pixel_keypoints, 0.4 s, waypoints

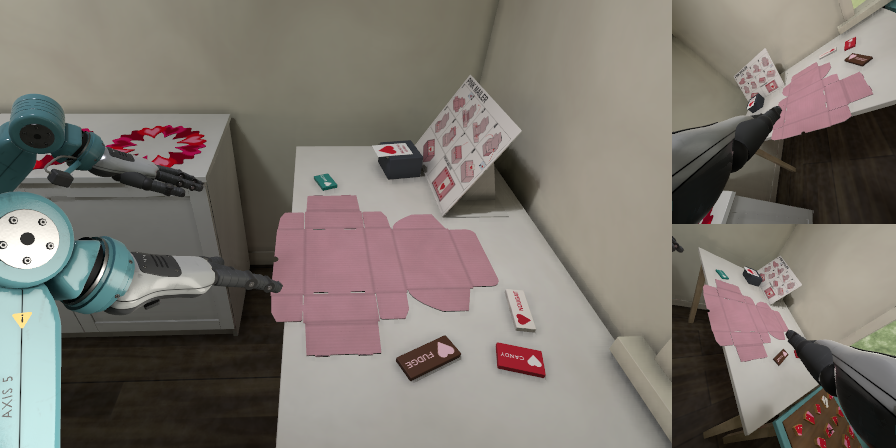R -166 122 474, -2 79 61, 81 -35 47, 28, tips 56 104 74, 26 140 101, 4 153 102. L -349 -22 768, -2 79 61, -81 35 -47, 30, tips 55 -104 74, 27 -145 95, 4 -153 102. Base. Camera 1446, 2 -79 -61

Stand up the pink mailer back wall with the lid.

R332541500333674498377642502t500500500i500502497m500500500 L294395500301486502325475498t500500500i500500500m500500500 B577607432
